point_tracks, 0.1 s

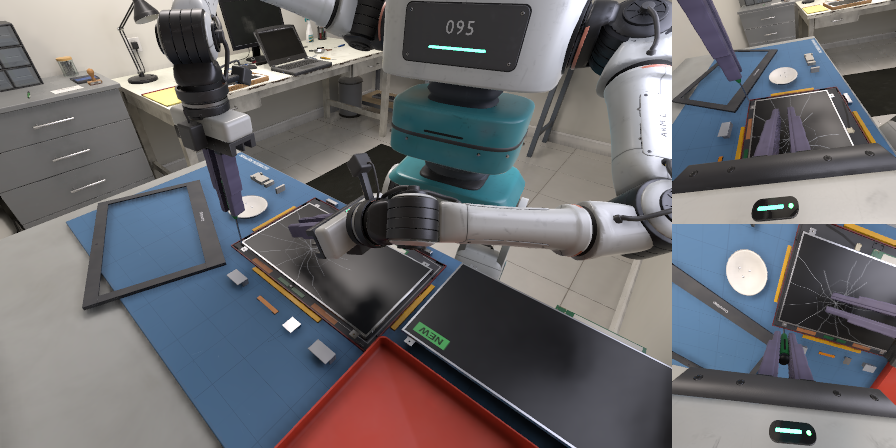R -181 -33 587, 2 79 61, 81 34 -47, 13. L -65 6 620, -62 4 78, 69 -45 57, 14. Base. Camera 443, -2 -79 -61
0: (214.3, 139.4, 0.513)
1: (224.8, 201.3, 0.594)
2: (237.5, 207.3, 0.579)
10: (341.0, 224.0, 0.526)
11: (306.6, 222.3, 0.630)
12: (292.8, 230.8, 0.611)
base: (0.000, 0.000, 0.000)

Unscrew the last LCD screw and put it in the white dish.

0: (215.7, 142.5, 0.516)
1: (228.4, 204.8, 0.594)
2: (236.1, 208.5, 0.585)
10: (341.0, 224.0, 0.526)
11: (306.7, 222.3, 0.630)
12: (292.8, 230.8, 0.611)
